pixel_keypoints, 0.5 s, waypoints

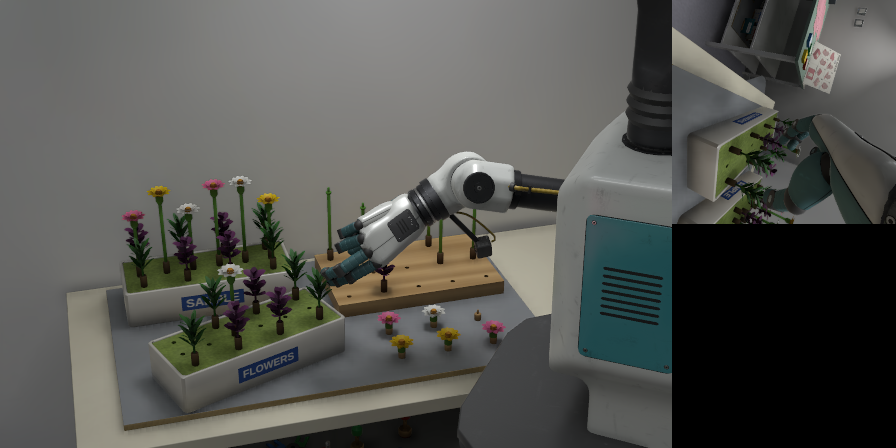R 12 57 1667, -71 31 63, -46 47 -75, 62, tips 15 8 124, 24 86 125, 7 86 125, -10 40 66, -21 39 60. Base. Camera 989, -2 -89 -46

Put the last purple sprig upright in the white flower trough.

R565486503526515506496553505t500500500i500500500m500500500r500500499l500500500 B500500500
